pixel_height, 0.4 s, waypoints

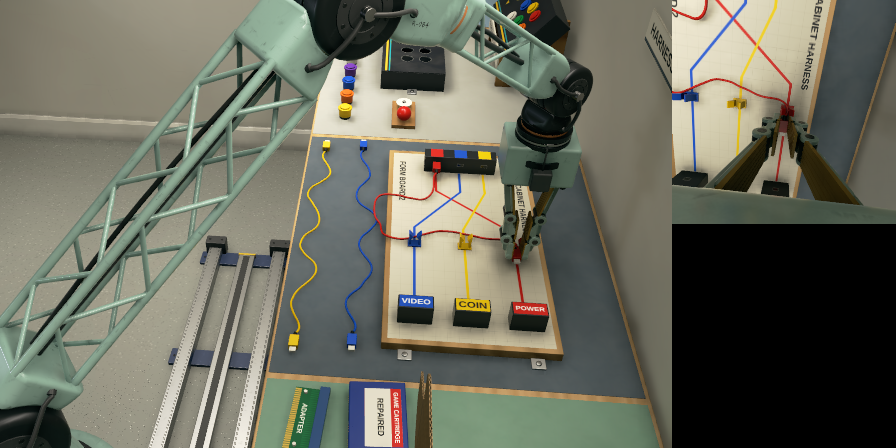R 345 926 1036, 0 100 0, 100 0 -8, 14. Base. Camera 978, 1 65 76, 100 -1 0

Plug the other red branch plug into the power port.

R519275052500500499486 B500500500
